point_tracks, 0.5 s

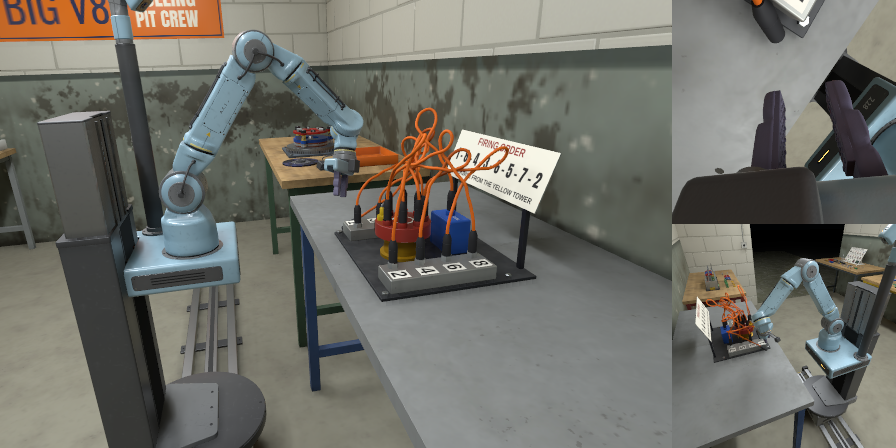R 19 -90 1289, -6 100 -2, -50 -5 -86, 28. Base. Camera 1297, -3 -94 -33
0: (344.1, 150.3, 1.291)
1: (345.5, 192.6, 1.310)
2: (337.4, 190.8, 1.268)
base: (0.000, 0.000, 0.000)

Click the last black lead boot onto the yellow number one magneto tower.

0: (377.9, 164.8, 1.327)
1: (364.9, 204.0, 1.331)
2: (355.8, 197.3, 1.297)
